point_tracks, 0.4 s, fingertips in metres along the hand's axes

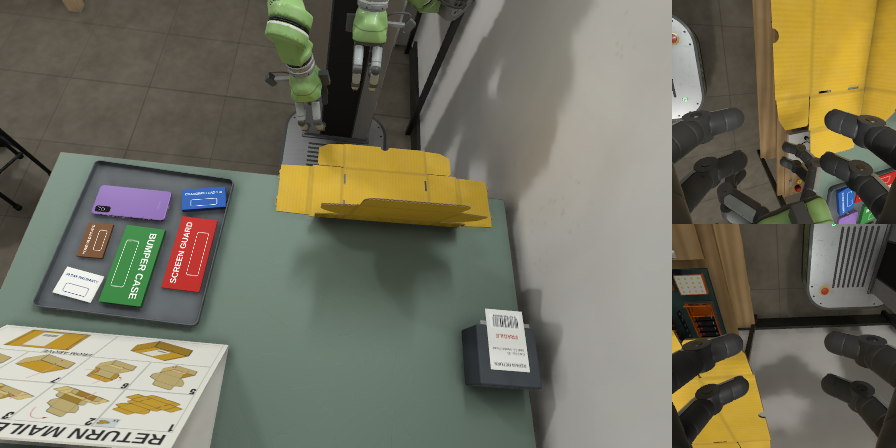R -48 -271 945, 16 40 90, 7 -92 39, 57, tips 19 -36 137, 18 37 137, -18 37 137, -18 -36 136. L 61 -318 853, -7 72 69, -5 69 -73, 56, tips 18 36 137, 18 -36 136, -18 -36 136, -18 37 137. Base. Camera 808, 10 -41 -91
0: (304.3, 77.7, 0.837)
1: (314.3, 126.4, 0.930)
2: (317.1, 101.4, 0.960)
3 thumb: (0.019, -0.036, 0.137)
4 index: (0.018, 0.037, 0.137)
5 middle: (-0.018, 0.037, 0.137)
6 ring: (-0.018, -0.036, 0.136)
10: (369.4, 22.6, 0.770)
11: (362.4, 88.1, 0.825)
12: (362.2, 74.0, 0.880)
13 thumb: (0.018, 0.036, 0.137)
14 index: (0.018, -0.036, 0.136)
15 middle: (-0.018, -0.036, 0.136)
16 ring: (-0.018, 0.037, 0.137)
base: (0.000, 0.000, 0.000)

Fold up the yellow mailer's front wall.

0: (303.9, 81.7, 0.849)
1: (313.9, 129.4, 0.942)
2: (316.6, 104.5, 0.972)
4 index: (0.018, 0.037, 0.136)
10: (368.5, 28.0, 0.781)
11: (361.6, 92.3, 0.836)
12: (361.5, 77.9, 0.892)
14 index: (0.018, -0.036, 0.137)
15 middle: (-0.018, -0.036, 0.137)
16 ring: (-0.018, 0.036, 0.137)
